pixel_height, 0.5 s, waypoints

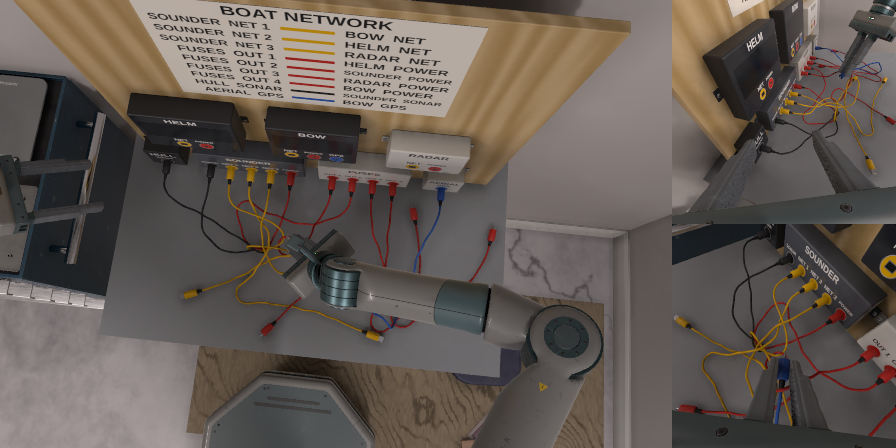R -79 1124 197, -36 85 39, 74 0 68, 16. L -459 1004 289, 76 59 29, 35 0 -94, 77. Base. Camera 1271, 0 98 21, 100 0 0

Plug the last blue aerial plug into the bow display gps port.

R287244146547483550484 L089185266 B500500500
